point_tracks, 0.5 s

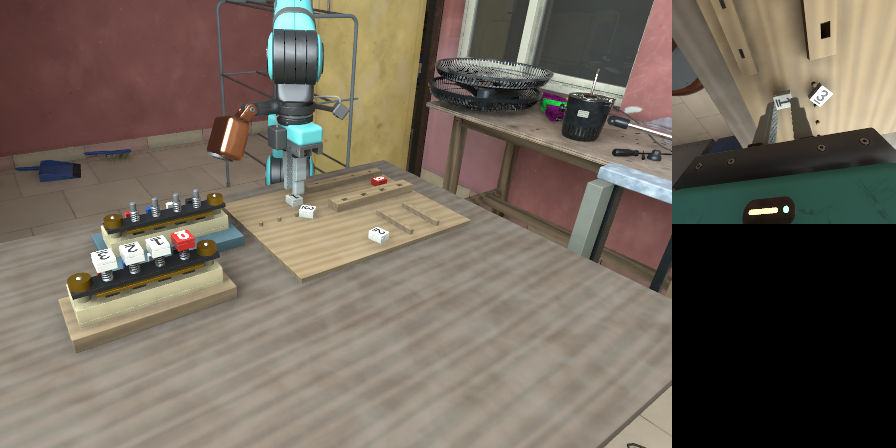R -76 -71 888, -5 88 47, 57 41 -71, 19. Camera 402, 5 -88 -47
0: (293.6, 119.5, 0.832)
1: (287.8, 180.3, 0.902)
2: (298.9, 187.8, 0.874)

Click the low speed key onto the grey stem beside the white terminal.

0: (293.7, 119.7, 0.832)
1: (285.4, 178.9, 0.908)
2: (301.6, 189.8, 0.867)
